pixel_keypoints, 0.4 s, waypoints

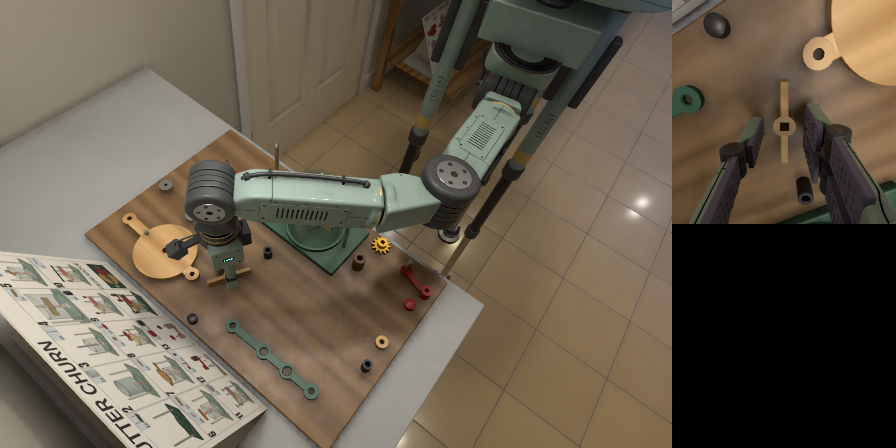R -201 88 824, -11 54 84, -40 -80 46, 36. Base. Camera 807, 11 -54 -84

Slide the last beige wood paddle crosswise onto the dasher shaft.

R386524510396591509388553508
